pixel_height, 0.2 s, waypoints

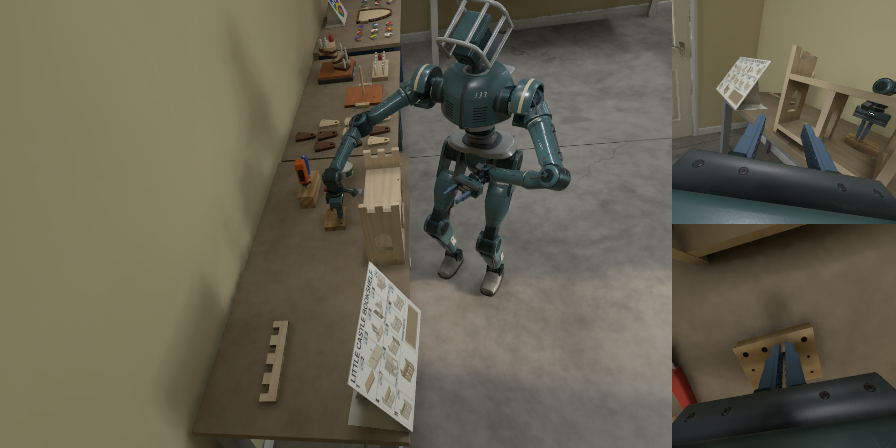R -212 1335 1475, 0 100 0, -10 0 -99, 6. L 242 1233 1378, -77 -6 -63, -63 0 77, 50. Base. Camera 1386, -12 68 72, 99 17 0

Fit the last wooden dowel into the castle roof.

R334200131500491500494 L451196154 B500499501
